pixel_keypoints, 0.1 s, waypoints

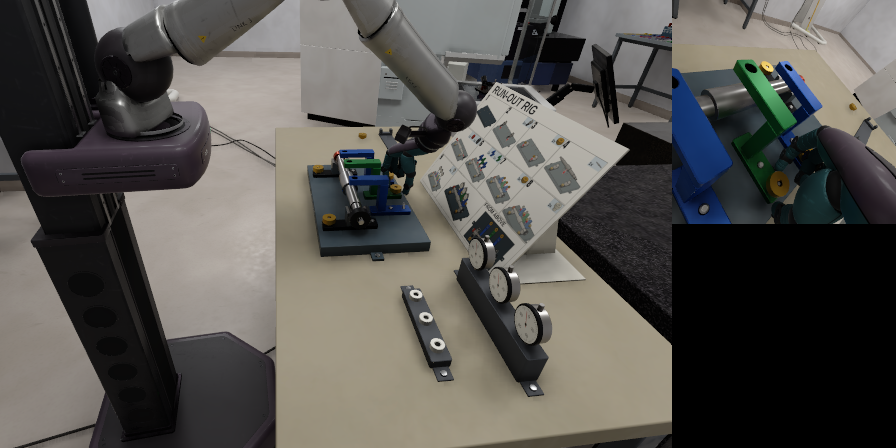R 145 -90 911, -4 84 54, -54 -47 70, 17, tips 7 25 124, 23 70 125, 7 44 77, -10 41 68, -21 39 62. Base. Camera 1331, 4 -84 -55

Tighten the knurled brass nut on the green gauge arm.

R566369499564445503556438497t490507500i509494500m500500500r500500499l500500500 B500500500
